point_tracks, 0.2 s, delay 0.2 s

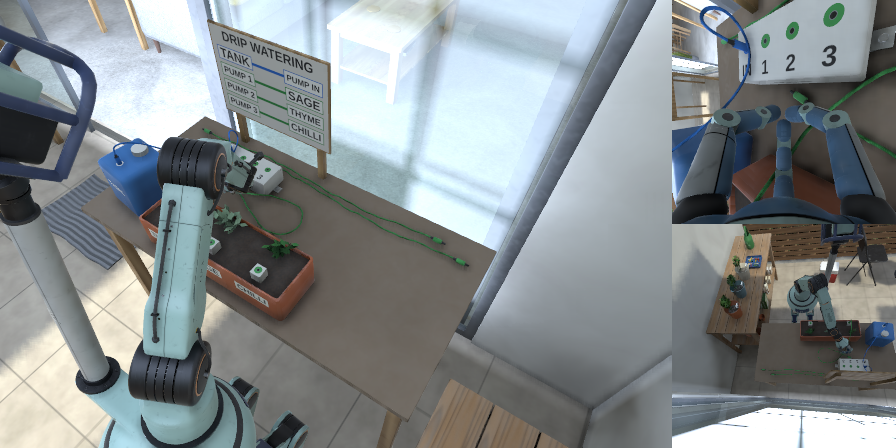R -312 -141 1385, -26 -7 96, 24 96 13, 7, tips 0 -13 143, 9 5 142, -10 5 142. Base. Camera 1855, 0 -64 -77
0: (236.0, 176.4, 1.269)
1: (233.1, 173.4, 1.383)
2: (235.5, 181.9, 1.386)
3: (0.000, -0.013, 0.143)
4: (0.009, 0.005, 0.142)
5: (-0.010, 0.005, 0.142)
base: (0.000, 0.000, 0.000)

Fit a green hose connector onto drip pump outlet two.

0: (236.2, 180.0, 1.307)
1: (232.8, 173.9, 1.420)
2: (236.4, 187.5, 1.426)
3: (0.000, -0.020, 0.146)
4: (0.018, 0.010, 0.146)
5: (-0.017, 0.010, 0.146)
